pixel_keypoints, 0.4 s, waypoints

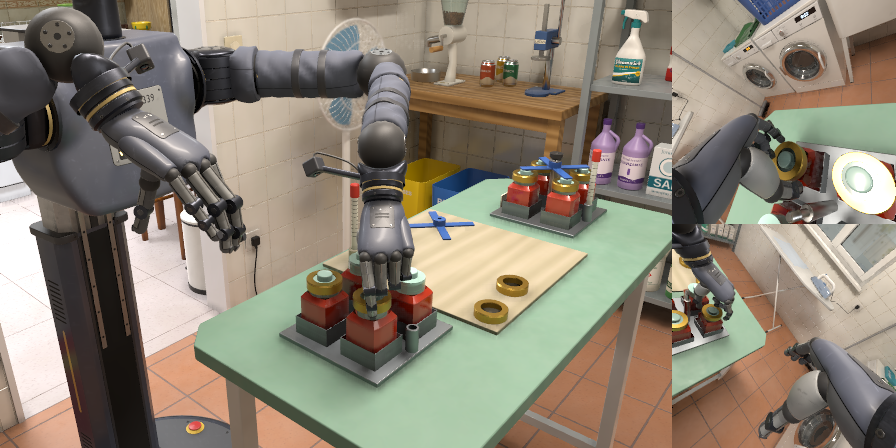R -164 5 682, 1 92 39, 96 10 -26, 96, tips 15 -12 123, 21 106 124, 4 106 125, -13 107 122, -28 104 102. L 52 105 897, 1 92 39, 3 -39 92, 41, tips 15 -8 124, 15 -85 125, 6 -43 74, -10 -40 66, -21 -39 60. Base. Camera 557, -1 -92 -39

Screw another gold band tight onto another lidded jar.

R339345500 L536491500521592497548621503t500500500i500500500m500500500r500500500l500500500 B500500500
